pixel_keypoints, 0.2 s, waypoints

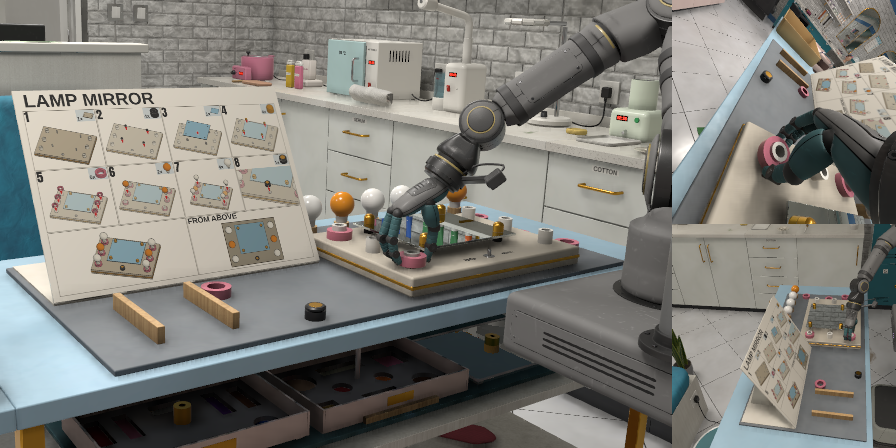R 106 46 1231, -4 97 23, -96 3 -27, 33, tips 12 13 104, 20 58 105, 5 58 105. Base. Camera 1234, 4 -97 -24

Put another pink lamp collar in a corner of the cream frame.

R577428499583548499558549502t501514498i499492498m500495498 B500500500
